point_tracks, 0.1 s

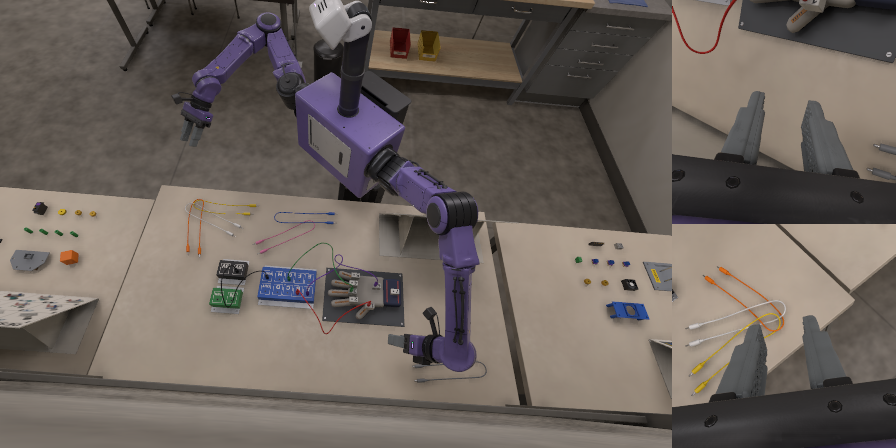R -532 -303 1150, -44 84 32, -82 -52 23, 34. L 181 341 931, -52 16 84, 84 24 48, 35. Base. Camera 1960, 6 -47 -88
0: (198.2, 107.6, 1.112)
1: (193.6, 142.7, 1.144)
2: (182.8, 135.9, 1.156)
10: (428.3, 346.0, 0.831)
11: (403.7, 339.8, 0.944)
12: (389.7, 338.6, 0.918)
base: (0.000, 0.000, 0.000)

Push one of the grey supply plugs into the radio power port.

0: (198.1, 107.7, 1.111)
1: (193.6, 142.8, 1.144)
2: (182.8, 135.9, 1.156)
10: (446.5, 351.0, 0.833)
11: (417.1, 343.4, 0.944)
12: (405.0, 349.4, 0.911)
